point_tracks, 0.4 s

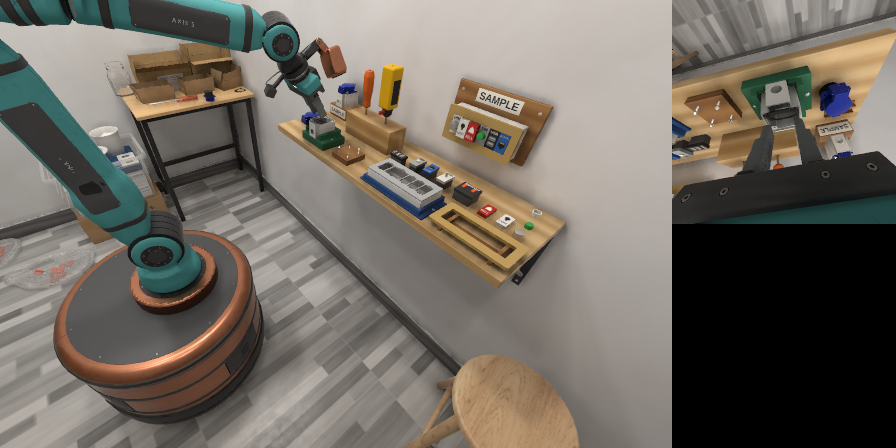R -52 -327 869, 36 44 82, -62 -55 57, 30. Base. Camera 1290, 4 -74 -67
0: (298.0, 74.6, 0.771)
1: (322.3, 112.8, 0.855)
2: (312.2, 107.1, 0.883)
base: (0.000, 0.000, 0.000)

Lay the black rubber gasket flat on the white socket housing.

0: (301.6, 70.1, 0.770)
1: (321.3, 112.5, 0.852)
2: (311.2, 106.7, 0.880)
